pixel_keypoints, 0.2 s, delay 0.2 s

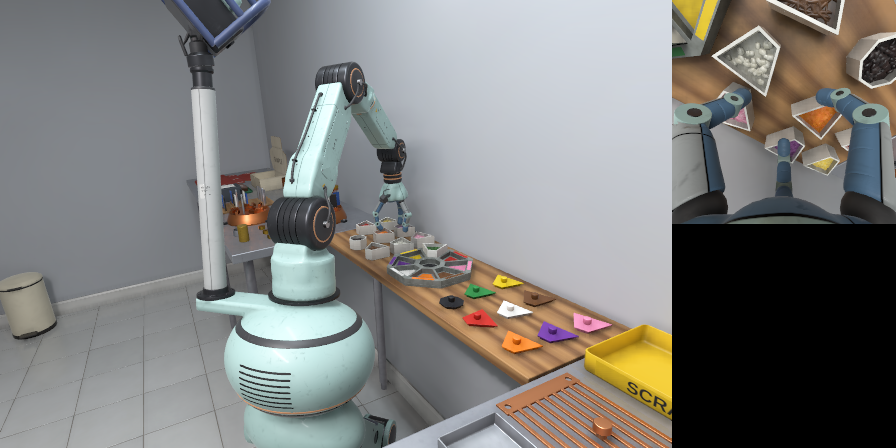R 199 4 1424, 9 95 30, -55 -20 81, 81, tips 0 -49 146, 42 24 147, -42 24 146. Camera 512, -9 -95 -29

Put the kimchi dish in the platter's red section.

R536442564547496561529486565t500500500i500500500m500500500
